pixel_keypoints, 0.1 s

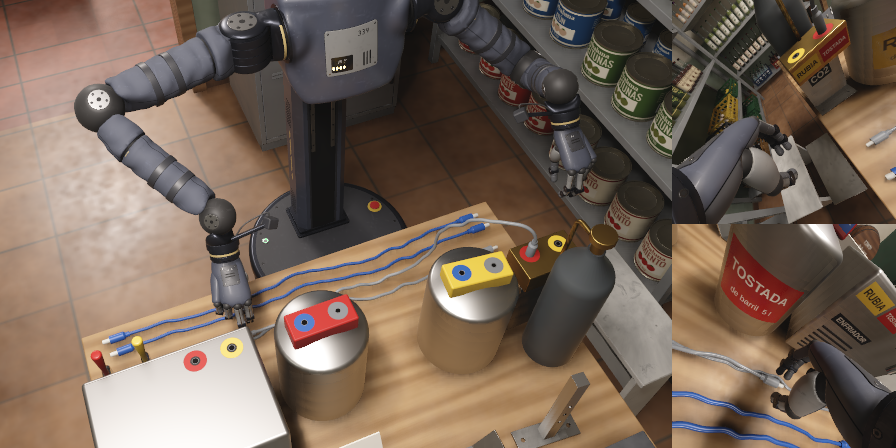R -196 182 1502, -3 61 79, 26 77 -58, 26, tips 15 26 124, 23 67 126, 6 67 125, -10 40 66, -21 40 59. L 495 -88 1584, 1 60 80, -39 -74 55, 28, tips 15 -25 124, 24 -68 125, 6 -68 126, -10 -40 66, -22 -39 59. Base. Camera 2165, 1 -60 -80

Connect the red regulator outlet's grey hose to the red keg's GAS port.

R397587502399619502403647502t500500500i500500500m500500500r500500500l500500500 L735384500714427501728453499t500500500i500500500m500500500r500500501l500499500 B500500500
